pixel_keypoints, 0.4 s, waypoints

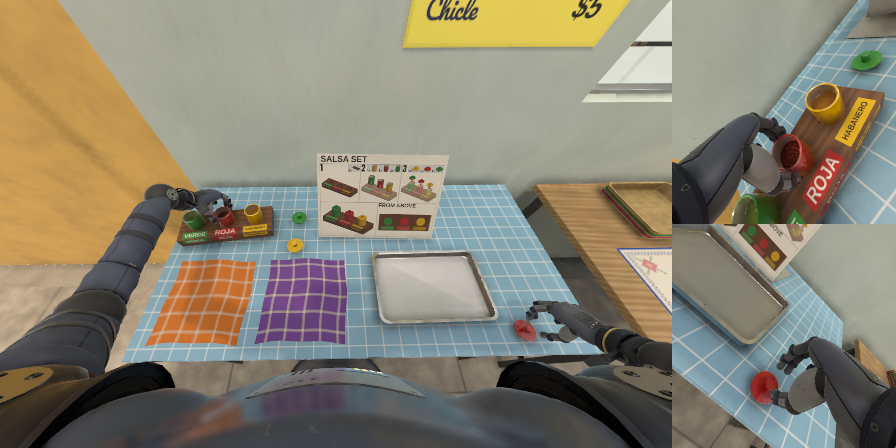R 552 275 608, 0 57 82, -18 -81 56, 30, tips 15 24 125, 24 69 125, 6 70 126, -10 40 66, -22 39 60. L -411 -36 807, 0 57 82, -34 77 -54, 48, tips 15 -14 124, 24 -79 125, 6 -76 125, -10 -42 56, -22 -42 51. Base. Head 0 55. Camera 721, 0 -57 -82

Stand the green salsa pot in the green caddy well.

R740634500706662504696637496t500500500i500500500m500500500r500500500l500500500 L369446489378493487391469494t500506500i500495500m500494500r500500500l501501501 B500500500
